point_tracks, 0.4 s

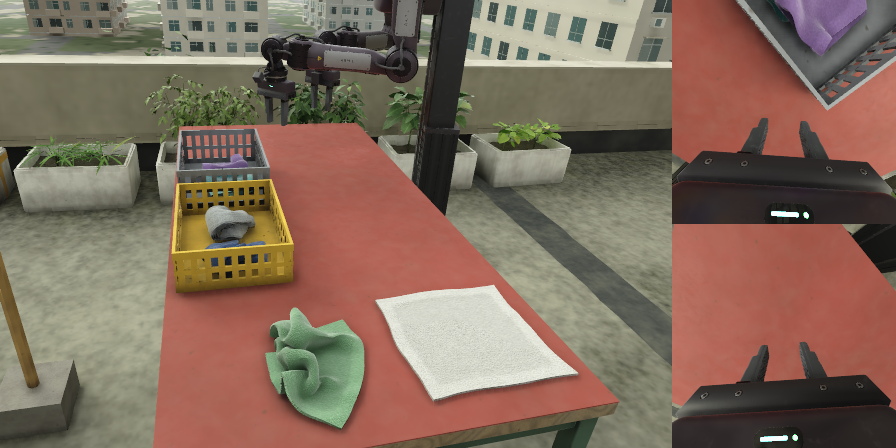R -51 -402 1714, -7 90 43, 84 29 -46, 44. L -180 -318 1537, -3 88 48, -84 -29 47, 45. Base. Camera 1391, 5 -88 -47
0: (322.1, 68.4, 1.662)
1: (312.3, 103.1, 1.729)
2: (327.7, 106.5, 1.699)
10: (275.1, 79.0, 1.479)
11: (267.9, 116.8, 1.552)
12: (284.5, 120.9, 1.522)
base: (0.000, 0.000, 0.000)

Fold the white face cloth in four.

0: (322.3, 68.6, 1.658)
1: (312.4, 103.3, 1.725)
2: (327.9, 106.7, 1.696)
10: (275.4, 79.7, 1.474)
11: (268.0, 117.4, 1.548)
12: (284.6, 121.7, 1.518)
base: (-0.013, 0.067, 0.084)
